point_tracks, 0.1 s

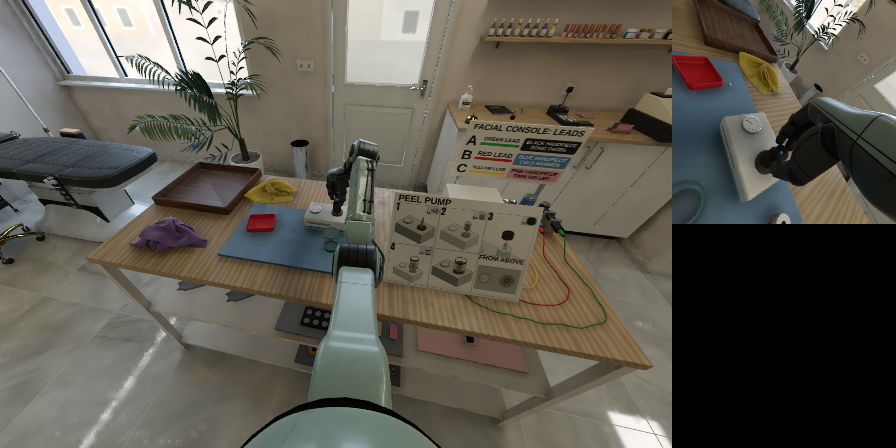R 6 -98 931, -1 75 66, -47 -59 66, 29, tips 19 31 149, 30 79 150, 8 79 150, -14 51 68. Camera 691, 0 -75 -66
0: (336.8, 169.4, 0.852)
1: (339.5, 200.8, 0.915)
2: (333.5, 194.2, 0.947)
3: (0.019, 0.031, 0.149)
4: (0.030, 0.079, 0.150)
5: (0.008, 0.079, 0.150)
6: (-0.014, 0.051, 0.068)

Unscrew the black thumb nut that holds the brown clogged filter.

0: (336.3, 169.7, 0.853)
1: (337.8, 201.5, 0.913)
2: (334.8, 193.9, 0.951)
3: (0.019, 0.030, 0.149)
4: (0.030, 0.081, 0.150)
5: (0.008, 0.080, 0.150)
6: (-0.014, 0.049, 0.073)
